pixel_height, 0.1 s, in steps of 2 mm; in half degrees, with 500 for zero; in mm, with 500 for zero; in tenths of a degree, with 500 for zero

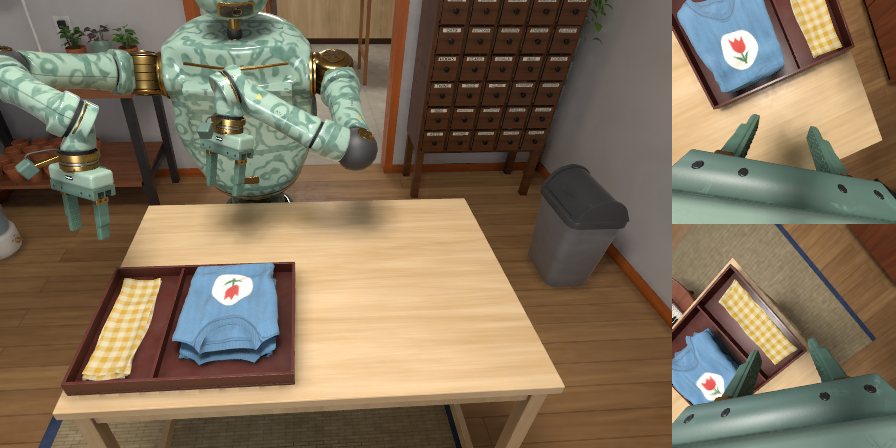R -463 531 683, -6 97 -24, -91 5 42, 65. L -237 530 842, -14 96 -25, -84 1 54, 67. Base. Camera 1479, 1 60 80, 100 -2 0

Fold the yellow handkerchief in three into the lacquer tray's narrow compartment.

R086212477505513499500 L240177477503514495502 B500500500
